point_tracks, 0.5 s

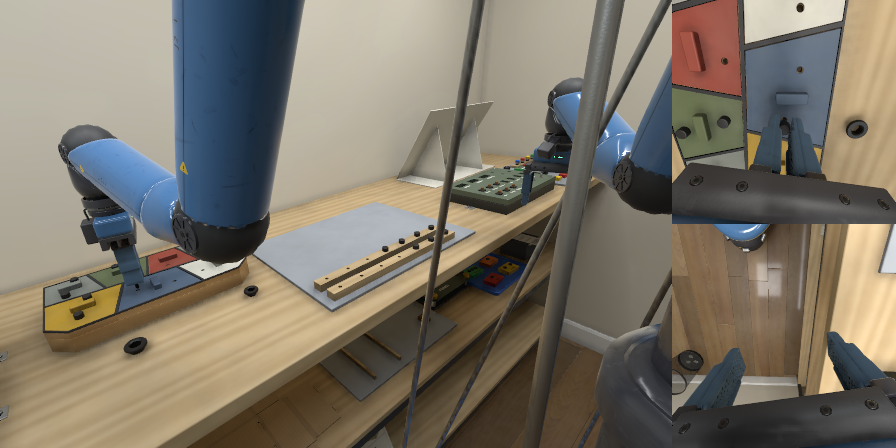R 488 -49 769, 6 92 38, -78 -19 60, 94. L -363 91 609, 7 92 38, 49 30 -82, 12. Base. Camera 364, -6 -92 -38
0: (560.3, 148.0, 0.724)
1: (580.8, 205.3, 0.735)
2: (522.5, 197.7, 0.803)
10: (111.4, 211.2, 0.564)
11: (132.5, 277.8, 0.596)
12: (132.5, 270.2, 0.622)
base: (0.000, 0.000, 0.000)

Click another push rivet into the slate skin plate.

0: (560.3, 148.0, 0.724)
1: (580.9, 205.3, 0.735)
2: (522.5, 197.7, 0.803)
10: (116.4, 226.3, 0.574)
11: (136.8, 289.4, 0.611)
12: (136.7, 284.3, 0.627)
